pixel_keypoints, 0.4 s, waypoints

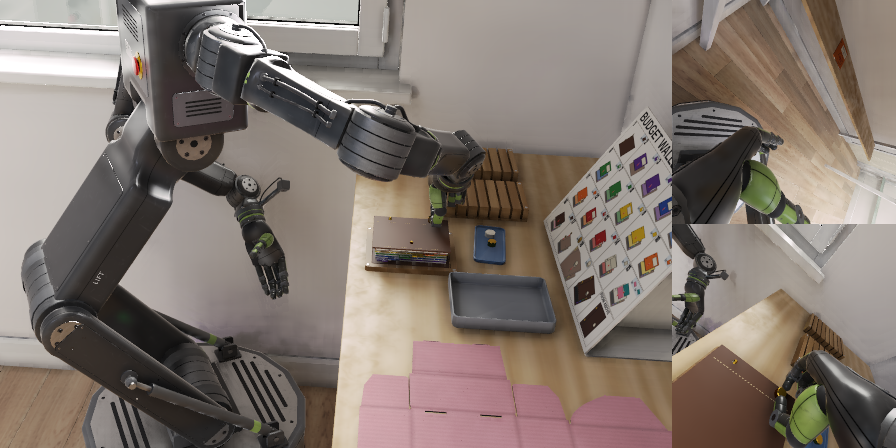R 191 -4 1573, -4 86 51, 3 -51 86, 3, tips 21 34 106, 18 59 108, 7 45 63, -10 43 56, -22 42 51. L -146 106 1794, 1 57 -82, -51 -70 -50, 96, tips 15 12 123, 21 -106 124, 4 -106 125, -13 -107 122, -28 -104 102. Base. Camera 1616, 3 -86 -51

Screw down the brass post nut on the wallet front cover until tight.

R602411501599500500593489503t500495500i499506500m500500500r500500500l500500500 L435522500 B500500500
